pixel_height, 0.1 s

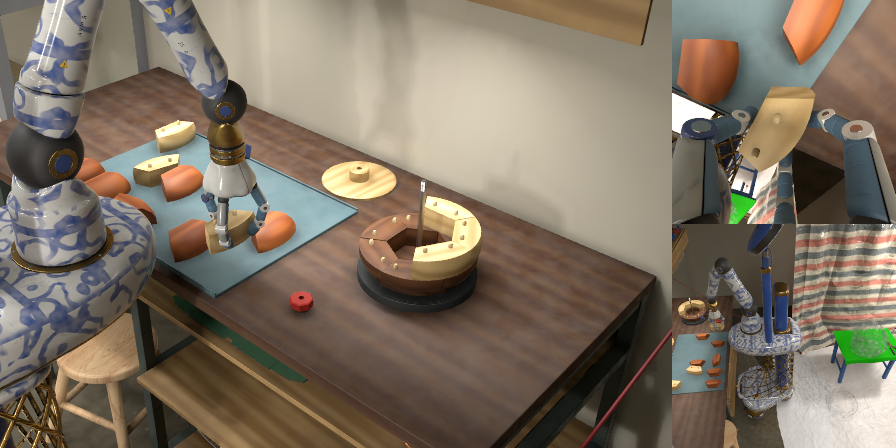R -174 820 1243, 0 100 1, 75 0 -66, 54, tips 0 -41 146, 27 18 145, -27 18 145. Base. Camera 918, 1 54 84, 100 -1 0

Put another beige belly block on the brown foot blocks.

R255225119500526500485t500518495i493485495m505487497 B500500500
